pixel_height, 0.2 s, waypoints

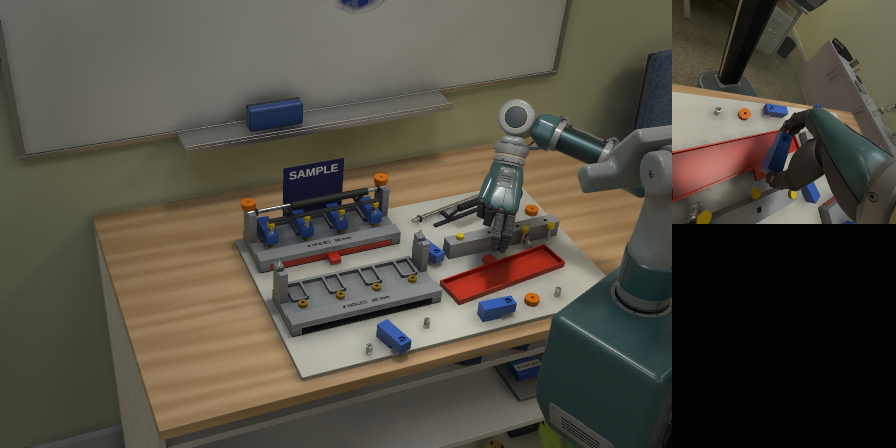R 365 1092 1441, -3 100 1, -26 0 -97, 62, tips 15 7 125, 24 84 125, 6 84 125, -10 42 56, -22 41 51. Camera 1197, 3 60 80, 100 -4 0

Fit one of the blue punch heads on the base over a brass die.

R479224133501481504485t501515499i499494500m500492499r500500500l501499501
